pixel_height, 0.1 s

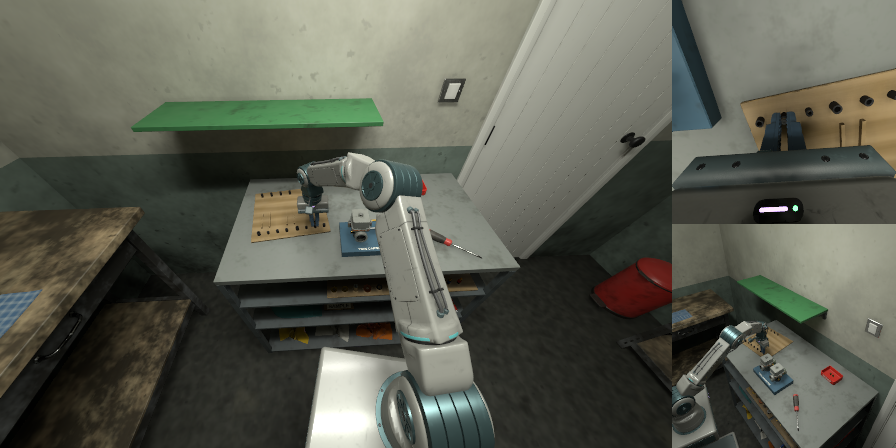R -83 635 618, 0 100 0, -100 0 -6, 7. Camera 671, 0 72 69, 100 0 0

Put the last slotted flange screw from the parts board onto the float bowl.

R314220048500500500493
